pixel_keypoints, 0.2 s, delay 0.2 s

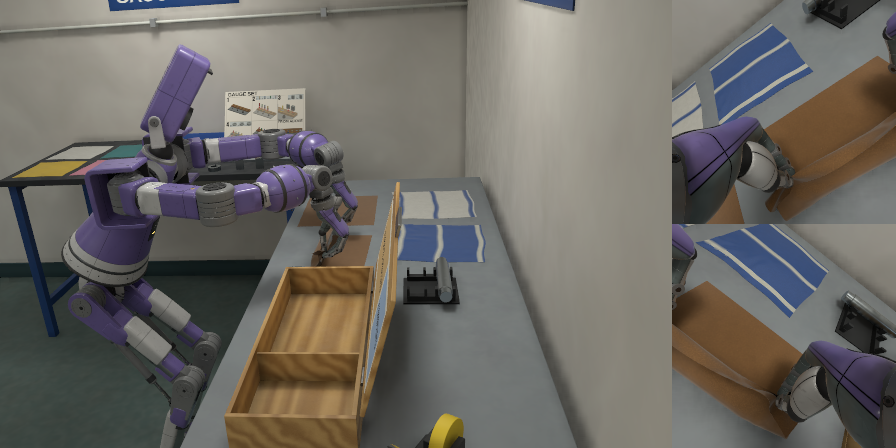R -29 75 1750, -37 84 39, 92 39 5, 0, tips 15 44 122, 16 57 125, 3 51 124, -13 48 122. L 0 -1 1936, -37 84 38, -92 -38 -5, 0, tips 13 -41 125, 21 -50 125, 5 -51 126, -12 -47 122. Base. Camera 1628, -6 -93 -37

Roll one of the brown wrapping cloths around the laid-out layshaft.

R512490501490539501496544501t504523488i503481492m501494497r500500500 L520454501499498501505503501t506466483i498521490m500510494r500500500
